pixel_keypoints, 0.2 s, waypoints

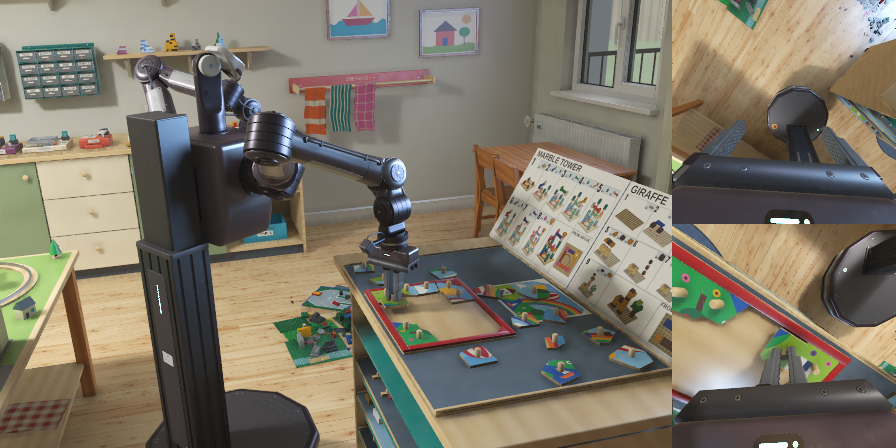R 134 164 1433, 5 95 31, -77 -17 61, 11. L -257 -146 1923, 4 95 32, 74 19 -65, 110. Base. Camera 667, -4 -95 -32

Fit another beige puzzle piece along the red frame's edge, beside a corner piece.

R556533500560606503553604498 L414371500431433500404424500 B499500500
